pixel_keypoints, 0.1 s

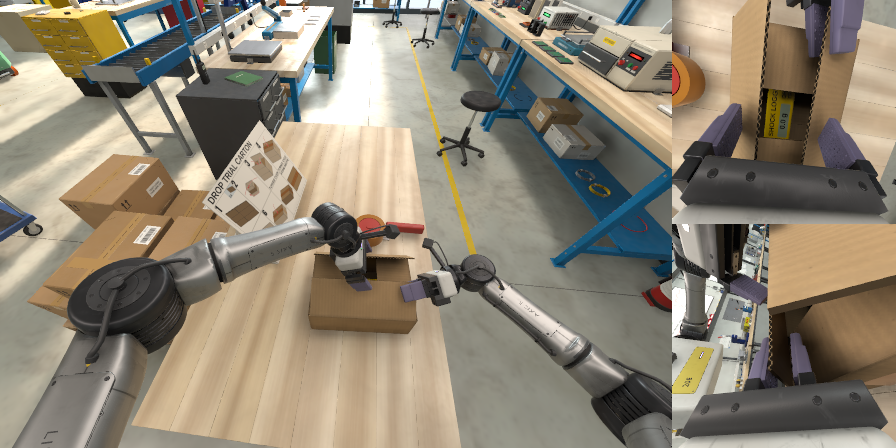R 170 166 601, -96 27 1, 4 13 99, 19. L 67 107 611, 42 61 68, -9 77 -63, 94. Base. Head -12 50. Camera 705, 0 -64 -77

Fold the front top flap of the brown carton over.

R630583492585604488579600500 L508524501527593507527540493 B500500500 E500500
